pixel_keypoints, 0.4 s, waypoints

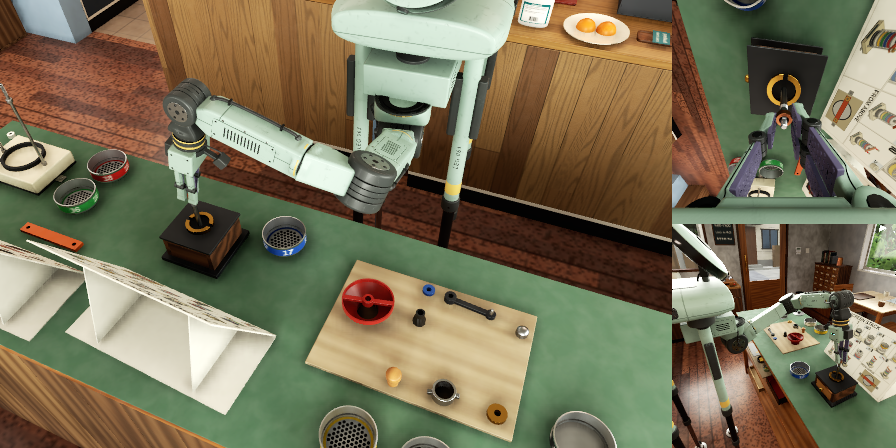R -320 -73 1187, -18 62 76, -29 71 -65, 19. Base. Camera 1812, -2 -68 -74

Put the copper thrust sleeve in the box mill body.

R355396507359446504352461508 B500500500
